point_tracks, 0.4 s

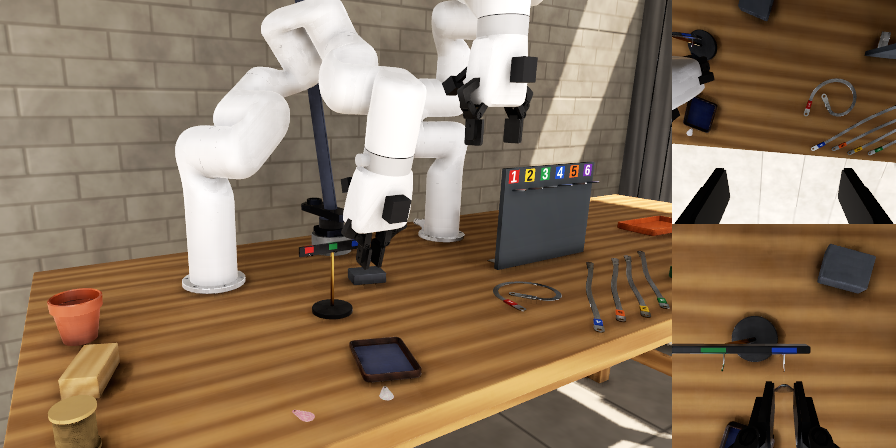R 58 46 802, -12 88 45, 88 -11 47, 17. L 255 -141 778, 0 97 23, 82 -13 55, 89. Camera 347, 0 -97 -23
0: (381.9, 184.2, 0.748)
1: (360.5, 252.2, 0.793)
2: (379.1, 249.1, 0.810)
10: (498.9, 57.1, 0.750)
11: (513.8, 134.5, 0.808)
12: (470.3, 136.5, 0.747)

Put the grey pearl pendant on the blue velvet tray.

0: (383.3, 186.7, 0.731)
1: (365.2, 258.2, 0.771)
2: (381.0, 255.5, 0.785)
10: (498.9, 57.1, 0.750)
11: (513.7, 134.5, 0.808)
12: (470.2, 136.4, 0.748)
